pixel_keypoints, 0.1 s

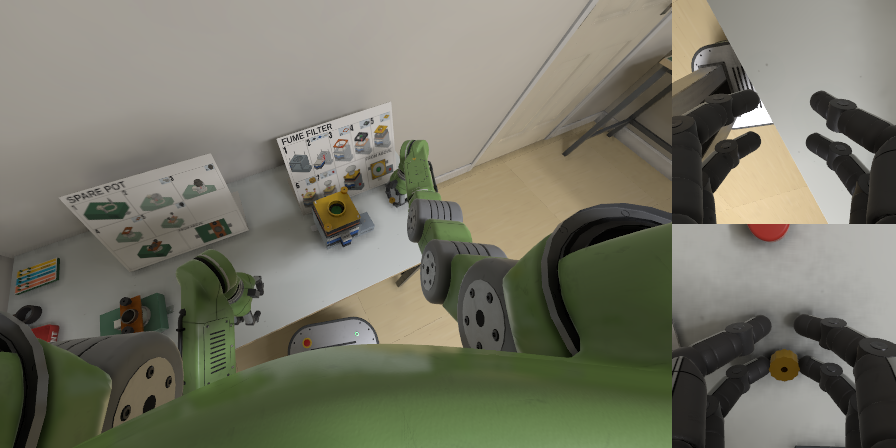R 239 -103 988, 0 44 90, 47 79 -39, 16, tips 18 -16 146, 18 15 146, -18 18 147, -18 -19 147. L -219 204 650, 0 45 89, 2 -89 45, 37, tips 19 26 146, 18 -26 147, -18 -26 147, -18 26 147. Base. Camera 853, 0 -45 -89

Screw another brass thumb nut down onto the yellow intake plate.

R566432498t500500500i500501501m500498499r500503499 L399601500417597503414634497t500501500i500500500m500500500r500500500 B500500500
